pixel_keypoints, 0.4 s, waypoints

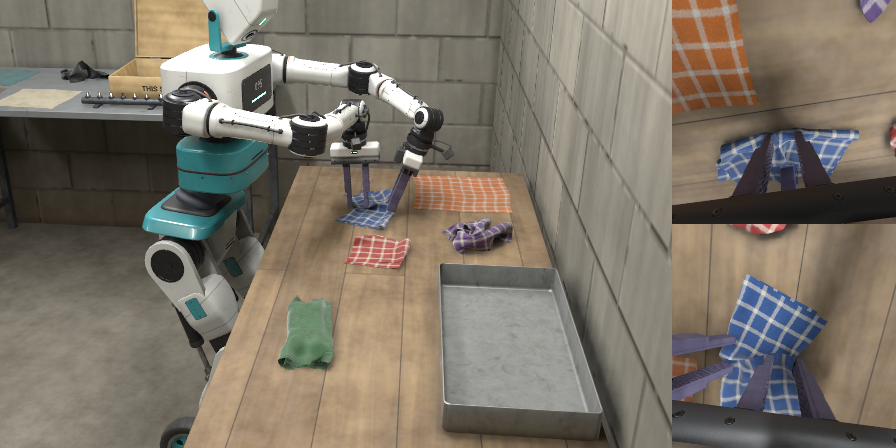R 61 -61 2211, 7 91 40, -99 2 12, 34. L 154 -55 2199, -34 84 41, -10 40 -91, 34. Base. Camera 876, 0 -91 -41

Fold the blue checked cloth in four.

R519389490530451490510452490 L568392501553456500552445500 B500500500
